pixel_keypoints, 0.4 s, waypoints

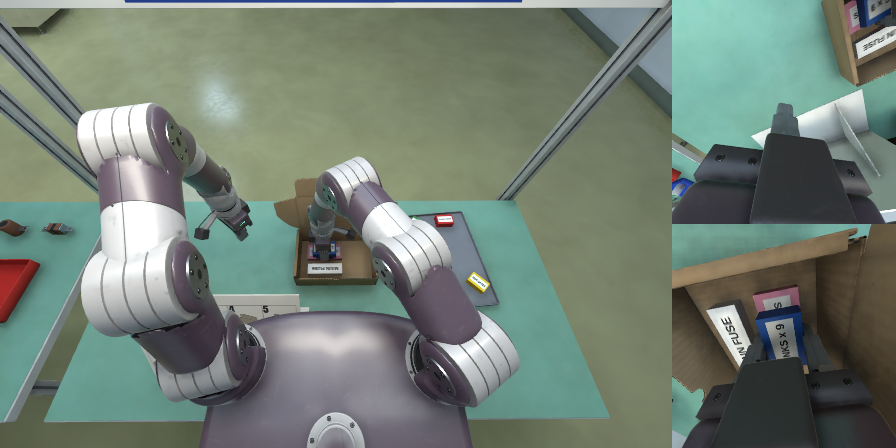R -39 87 942, 0 53 85, -1 -85 53, 50. L -269 31 784, -1 55 84, 77 53 -34, 0. Base. Head 0 58. Camera 884, 0 -53 -85

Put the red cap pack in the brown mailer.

R486510501488553496488520505 L392478500 B500500500 E500499
